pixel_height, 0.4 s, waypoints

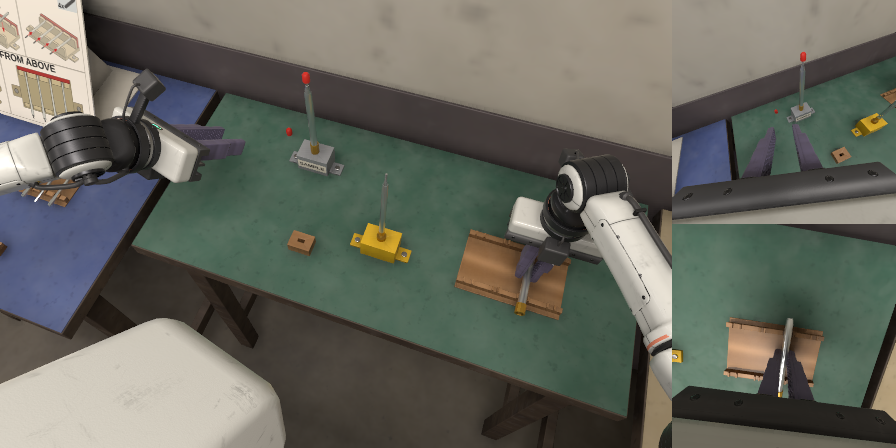R 281 777 335, 0 100 0, 94 0 -35, 12. L -196 624 495, 41 71 57, 81 0 -59, 32. Camera 797, -4 87 48, 100 4 0

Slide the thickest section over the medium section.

R528269024500500500496 L225140173
